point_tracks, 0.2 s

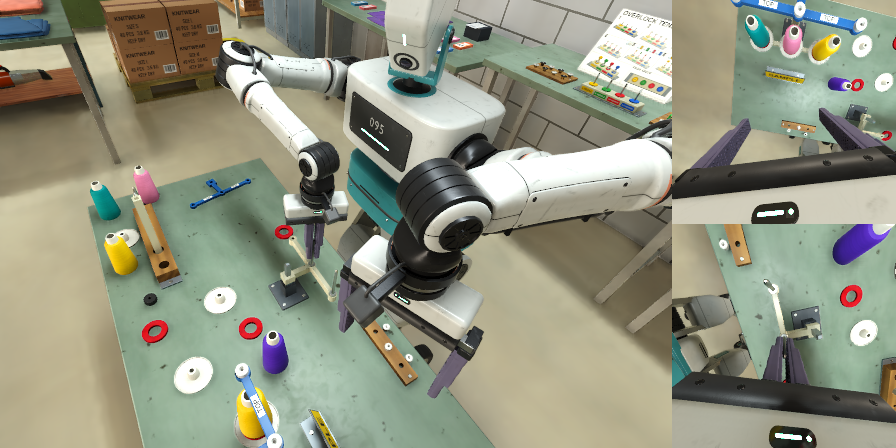R -55 66 855, -9 71 70, -97 8 -21, 6. L 70 168 478, -6 71 70, -79 -47 40, 128. Base. Camera 1499, 6 -71 -70
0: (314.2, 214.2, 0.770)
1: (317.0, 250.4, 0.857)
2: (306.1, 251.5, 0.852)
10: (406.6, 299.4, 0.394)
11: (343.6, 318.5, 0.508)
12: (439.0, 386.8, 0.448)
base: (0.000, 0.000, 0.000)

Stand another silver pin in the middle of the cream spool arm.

0: (313.4, 218.4, 0.780)
1: (315.1, 253.9, 0.866)
2: (306.7, 254.8, 0.862)
10: (405.9, 300.3, 0.394)
11: (343.0, 319.2, 0.507)
12: (438.4, 387.5, 0.448)
